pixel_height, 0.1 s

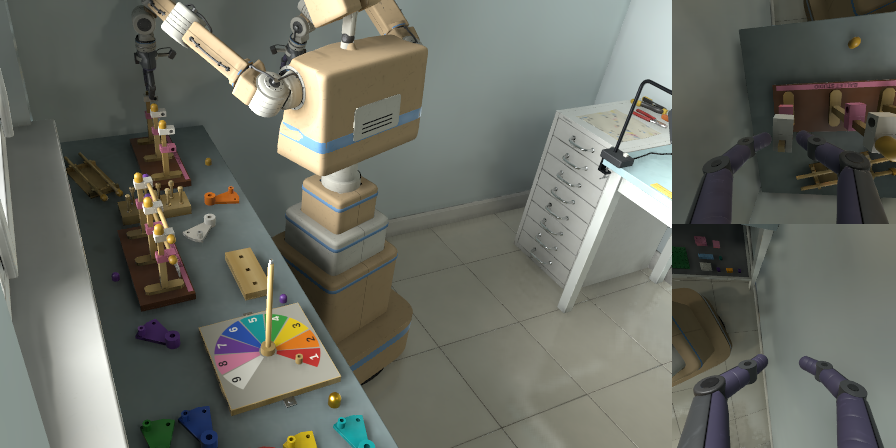R -105 869 2065, -25 93 27, -30 -34 89, 35, tips 0 -27 146, 0 25 146. L -514 850 1825, -3 100 9, 41 9 -91, 28, tips 0 22 145, 0 -22 145. Base. Camera 1051, 5 58 81, 100 -9 0

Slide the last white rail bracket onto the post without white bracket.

R283078181500500500499t500500500i500500500 L153085222499506501507t500502501i500498501 B500500500
